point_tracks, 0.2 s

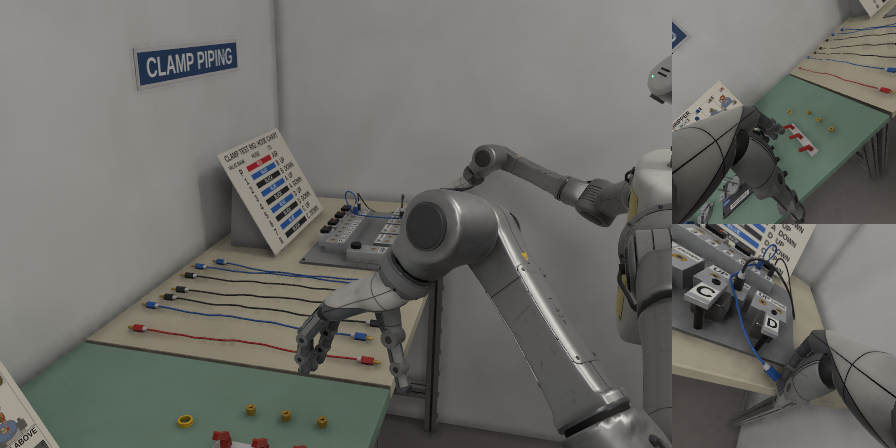R 346 -11 1919, 1 95 32, -83 -17 54, 0, tips 19 44 123, 19 59 123, 7 47 74, -11 44 65. L 29 179 776, 1 95 32, 89 13 -43, 104, tips 9 10 133, 25 -112 135, 7 -113 135, -11 -113 131. Base. Camera 1469, -1 -95 -32
0: (449.7, 181.5, 1.881)
1: (450.9, 220.0, 1.914)
2: (444.9, 219.0, 1.925)
3: (0.019, 0.044, 0.123)
4: (0.019, 0.059, 0.123)
5: (0.007, 0.047, 0.074)
6: (-0.011, 0.044, 0.065)
10: (358.3, 278.1, 0.738)
11: (405.4, 379.0, 0.750)
12: (314.6, 356.1, 0.803)
13: (0.009, 0.010, 0.133)
14: (0.025, -0.112, 0.135)
15: (0.007, -0.113, 0.135)
16: (-0.011, -0.113, 0.131)
base: (0.000, 0.000, 0.000)

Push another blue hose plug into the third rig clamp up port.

0: (449.7, 181.6, 1.881)
1: (450.9, 220.1, 1.914)
2: (444.9, 219.1, 1.925)
3: (0.020, 0.052, 0.119)
4: (0.020, 0.052, 0.120)
5: (0.007, 0.047, 0.072)
6: (-0.011, 0.045, 0.063)
10: (358.1, 278.2, 0.738)
11: (405.3, 379.0, 0.750)
12: (314.5, 356.1, 0.803)
